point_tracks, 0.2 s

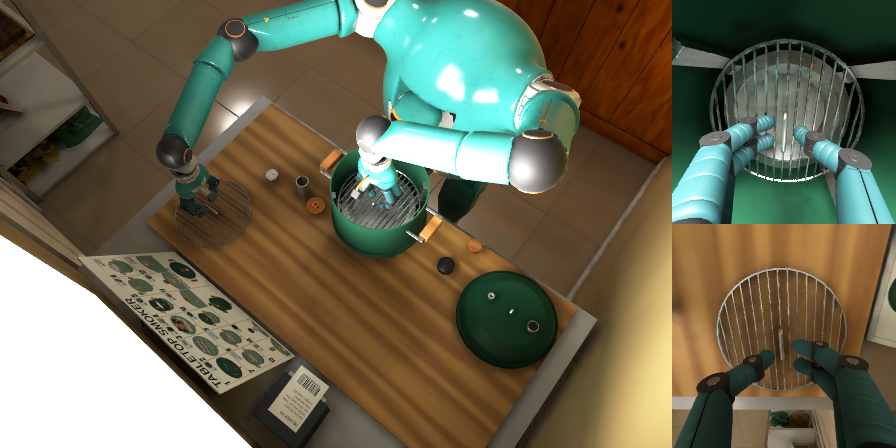R -328 -54 1322, 6 42 90, -60 74 -30, 20, tips 0 -19 146, 12 18 147, -12 18 146. L 97 -61 1183, 10 45 89, -77 -53 35, 20, tips 0 19 145, 12 -18 147, -12 -18 147. Base. Camera 2087, -6 -42 -90
0: (189.9, 177.9, 1.214)
1: (210.0, 195.9, 1.328)
2: (199.4, 207.4, 1.316)
3: (0.000, -0.019, 0.146)
4: (0.012, 0.018, 0.147)
5: (-0.012, 0.018, 0.146)
10: (376.2, 166.9, 1.077)
11: (370.9, 191.2, 1.190)
12: (384.9, 200.3, 1.176)
13: (0.000, 0.019, 0.145)
14: (0.012, -0.018, 0.147)
15: (-0.012, -0.018, 0.147)
base: (0.000, 0.000, 0.000)

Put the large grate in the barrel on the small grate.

0: (189.9, 177.8, 1.214)
1: (210.0, 195.9, 1.328)
2: (199.4, 207.4, 1.316)
3: (0.000, -0.018, 0.145)
10: (376.9, 161.7, 1.046)
11: (371.3, 187.2, 1.160)
12: (385.7, 196.5, 1.146)
